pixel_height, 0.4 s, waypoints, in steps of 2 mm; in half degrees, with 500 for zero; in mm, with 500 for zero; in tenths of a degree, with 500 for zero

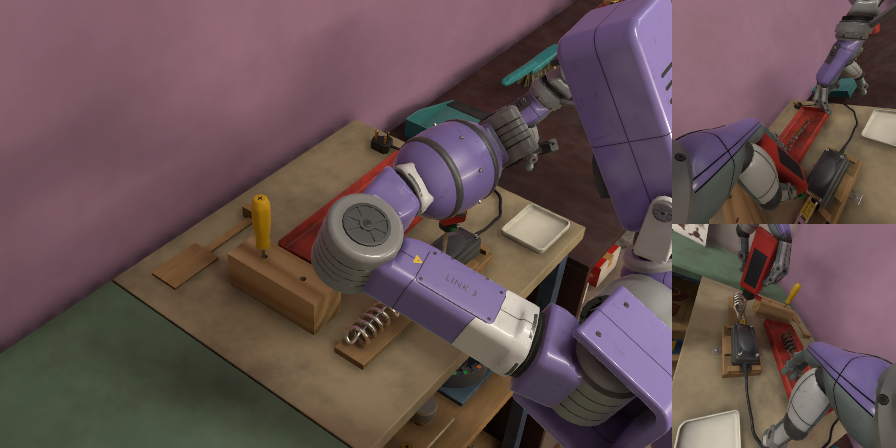R 323 943 1296, -1 100 -1, -98 -1 -18, 78, tips 15 0 124, 23 94 126, 6 94 125, -10 40 66. L 208 867 1103, -4 100 3, 41 5 -91, 35, tips 13 -24 124, 22 -73 125, 4 -75 125, -14 -63 121. Base. Camera 1926, 1 64 77, 100 -2 0

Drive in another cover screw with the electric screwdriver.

R503166492500500500499t500500500i500500499m500501500r500500500 L453201527499500500484t510445467i498535486m501520493r501497501 B500500500
